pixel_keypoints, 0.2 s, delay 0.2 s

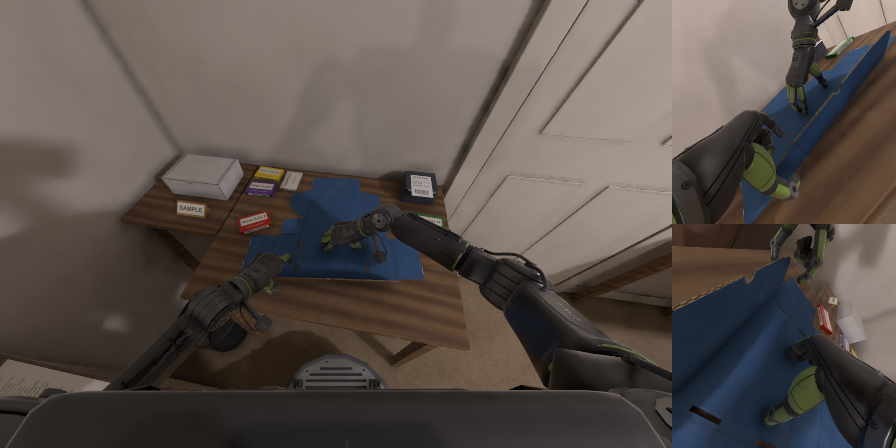R 21 83 745, -1 45 89, -100 -1 -1, 95, tips 12 -9 124, 18 102 125, 3 101 125, -12 102 122, -28 99 105. L -150 143 638, 16 32 93, -45 86 -22, 43, tips 15 -7 119, 15 -86 120, 6 -44 74, -10 -40 66, -22 -39 60. Base. Head 0 52. Camera 1412, 0 -62 -79

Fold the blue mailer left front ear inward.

R507519514521541510491542511t504502501i503499501m501499501r500500500l500501499 L422565548435590536448558540t500500500i500500500m500500500r500500499l500500500 B500500500
